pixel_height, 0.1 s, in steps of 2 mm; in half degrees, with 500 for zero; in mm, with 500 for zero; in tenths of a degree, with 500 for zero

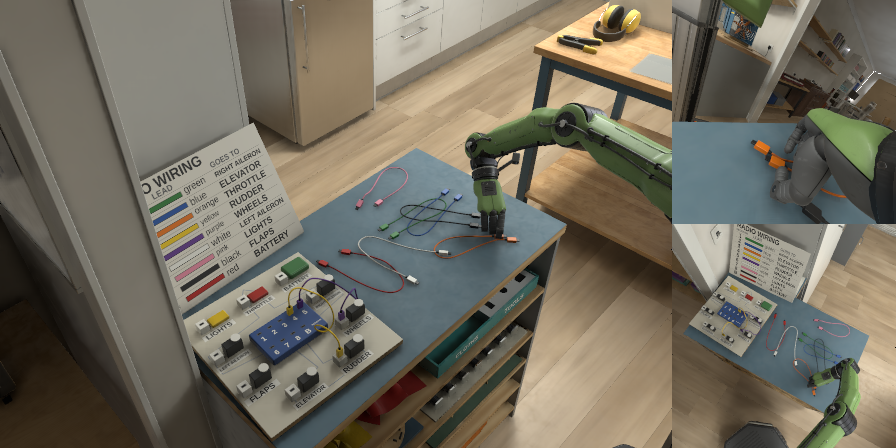R 350 1052 1145, 8 96 -28, -7 -27 -96, 12, tips 17 27 107, 18 65 108, 7 43 74, -10 40 66. Base. Camera 1941, -3 66 75, 100 4 0

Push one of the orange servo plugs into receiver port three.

R494230453498499498498t500502500i500500500m500500499r500500500
